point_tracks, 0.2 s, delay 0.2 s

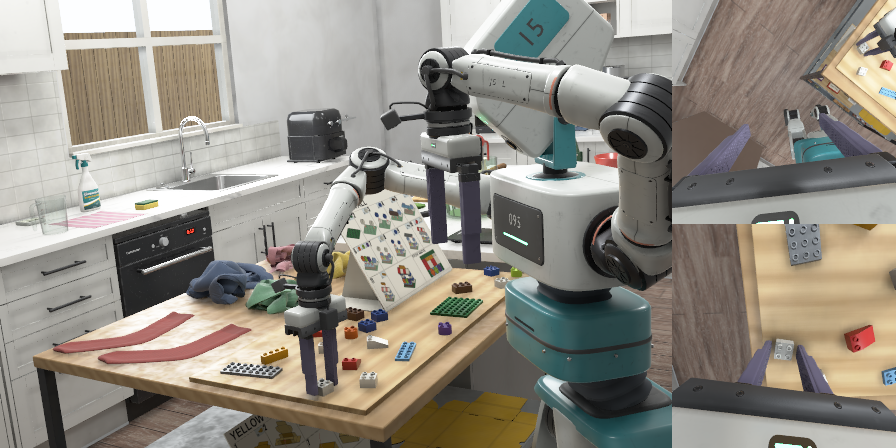R -28 316 1583, 8 98 21, 67 -20 71, 46. L 177 31 1194, 8 98 20, -20 -18 96, 128. Base. Camera 657, -8 -98 -20
0: (316.0, 324.9, 1.558)
1: (309.4, 388.3, 1.559)
2: (332.4, 376.8, 1.606)
10: (449.4, 164.1, 1.170)
11: (437.4, 234.0, 1.266)
12: (471.9, 254.6, 1.123)
base: (0.000, 0.000, 0.000)

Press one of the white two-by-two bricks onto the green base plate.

0: (315.9, 323.9, 1.558)
1: (314.1, 385.0, 1.568)
2: (327.7, 378.1, 1.596)
